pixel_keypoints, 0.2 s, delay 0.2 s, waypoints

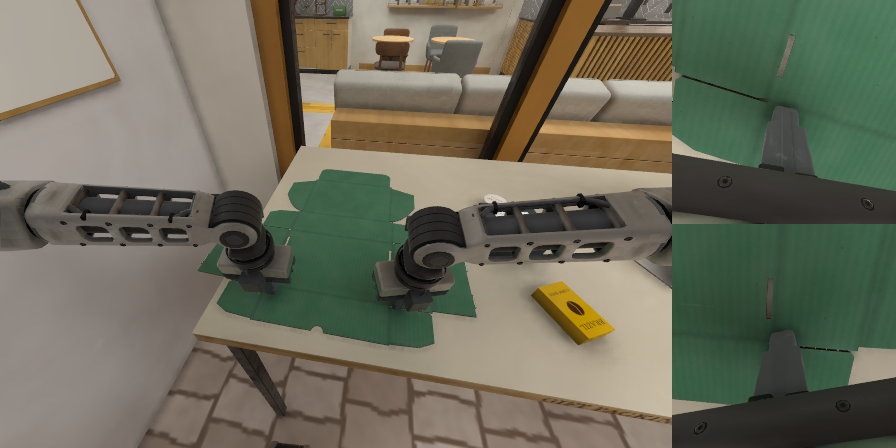R 115 146 472, -3 62 78, 99 -7 9, 0. L -128 124 495, 1 62 78, 100 6 -6, 0. Base. Head 5 43. Camera 444, 0 -73 -68

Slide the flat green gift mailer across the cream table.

R582561474559610478569609478 L414538475436589478425588478 B500500500 E500500
